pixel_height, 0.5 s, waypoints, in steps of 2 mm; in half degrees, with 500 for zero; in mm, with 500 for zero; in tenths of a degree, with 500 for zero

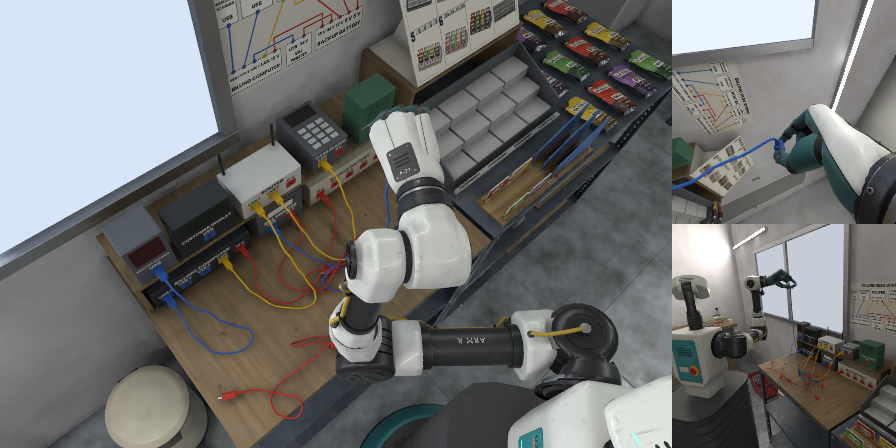R 118 522 471, 28 44 85, -56 -64 52, 4, tips 14 34 124, 15 60 126, 7 45 63, -10 43 56, -22 42 51. Base. Camera 1967, 4 86 51, 100 -5 0

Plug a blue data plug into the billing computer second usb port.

R409119722499500501496t502514496i502487496m500500500r500500499l501499500 B514525541
